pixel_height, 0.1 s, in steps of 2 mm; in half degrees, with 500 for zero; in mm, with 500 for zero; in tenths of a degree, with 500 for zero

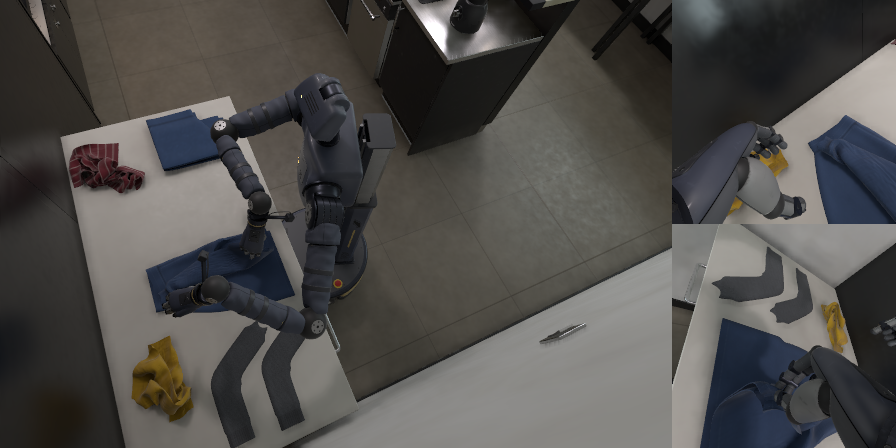R -128 1335 506, -7 98 16, -15 15 -98, 0, tips 16 44 122, 20 58 126, 5 56 125, -13 51 122, -27 53 109. L -321 1250 299, -7 98 16, 96 2 27, 69, tips 15 -5 125, 22 -88 125, 4 -89 125, -12 -90 122, -27 -88 110. Base. Camera 2252, 10 90 42, 99 -11 0

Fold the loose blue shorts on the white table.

R256247459500500500500t505534479i499475489m500489494r500501499l500500500 L187298501500499500501t500499500i500500500m500501500r500500500l499496499 B500500505
